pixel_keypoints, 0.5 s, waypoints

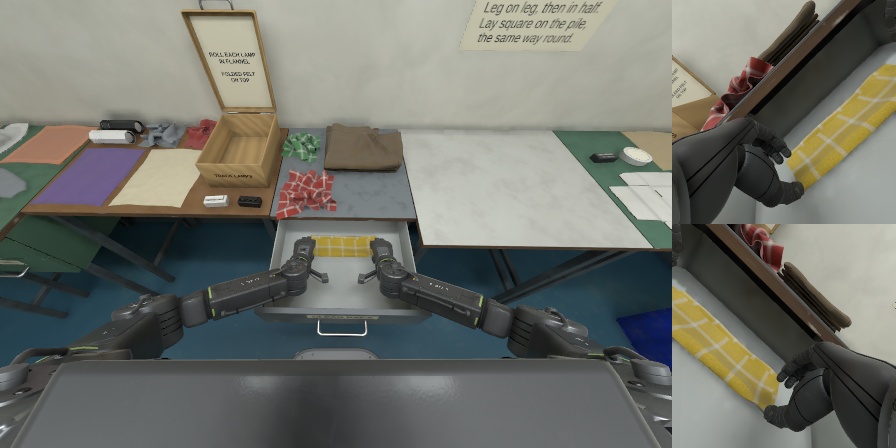R 130 100 775, -1 27 96, -3 -96 27, 31, tips 13 18 105, 17 61 106, 3 61 105, -10 61 102, -23 63 92. L -85 97 778, 2 27 96, -8 96 -27, 31, tips 13 -17 105, 18 -61 106, 3 -61 105, -11 -61 102, -23 -63 92. Base. Head 0 56. Camera 1389, 0 -56 -83

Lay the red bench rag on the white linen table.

R545528443538545456537526450t500499500i500501500m500501500r500501500l500501500 L468525442473547452475520453t500500500i500500500m500501499r500500500l500501500 B500500500 E499500
